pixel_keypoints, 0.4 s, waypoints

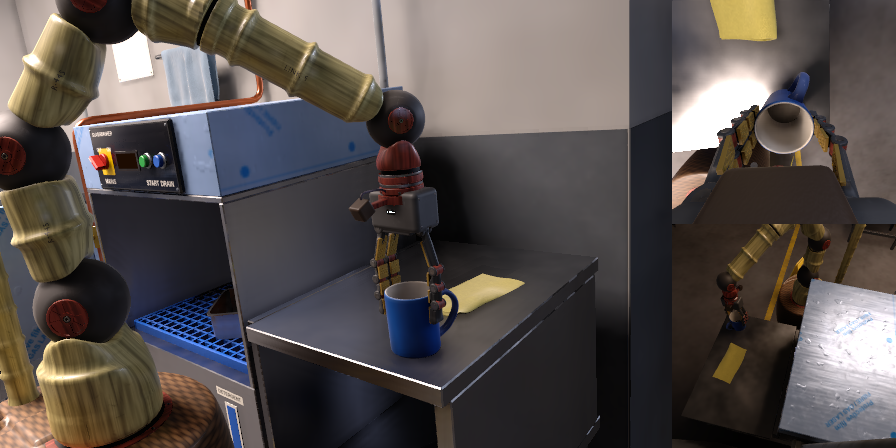R 116 122 845, 12 97 23, 66 9 -75, 76. Camera 1298, -12 -97 -23

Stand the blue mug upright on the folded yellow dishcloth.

R582457539567561532610575543
